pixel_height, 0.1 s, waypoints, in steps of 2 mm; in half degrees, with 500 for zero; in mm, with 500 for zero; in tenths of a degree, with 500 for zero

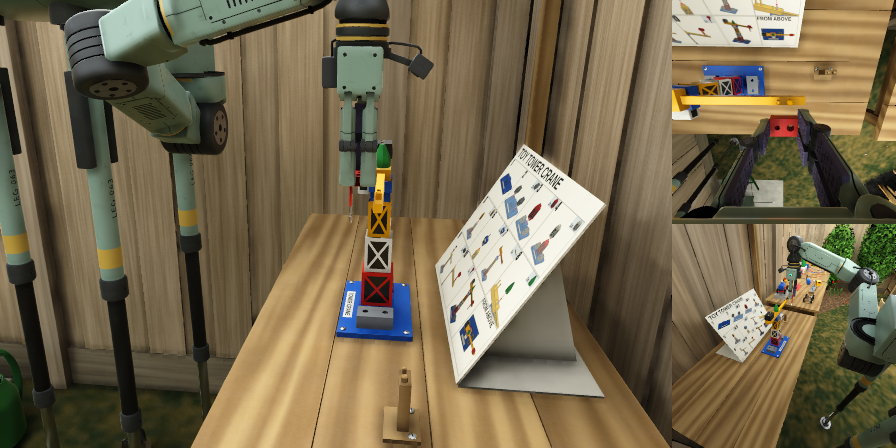R 31 143 671, 0 100 0, -10 0 -99, 33. Base. Camera 1173, 0 31 95, 100 -1 0

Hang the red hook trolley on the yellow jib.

R361167515500500500494 B500500500
